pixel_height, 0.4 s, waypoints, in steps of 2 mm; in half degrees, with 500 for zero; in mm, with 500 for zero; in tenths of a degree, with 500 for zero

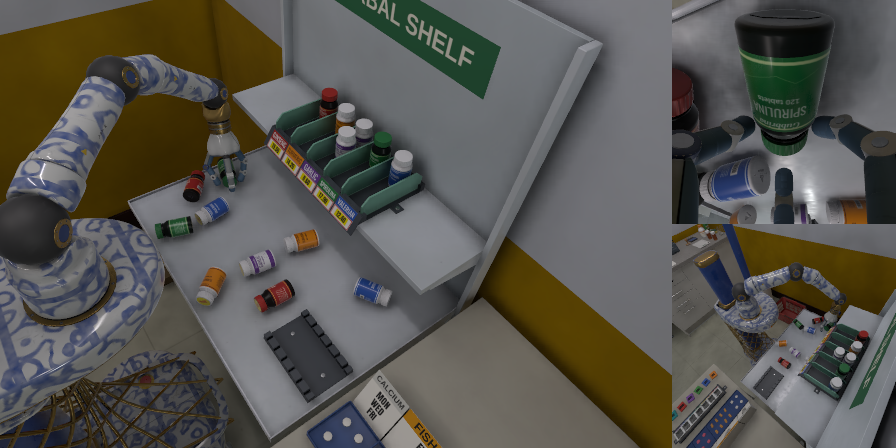R -253 955 971, 11 94 -33, 97 -17 -17, 58, tips 0 -37 147, 31 18 147, -33 19 147. Base. Camera 1728, 4 76 65, 100 -5 0

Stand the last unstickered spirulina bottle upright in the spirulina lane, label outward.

R229180387500500500493t500506500i496497500m500500500 B500500500
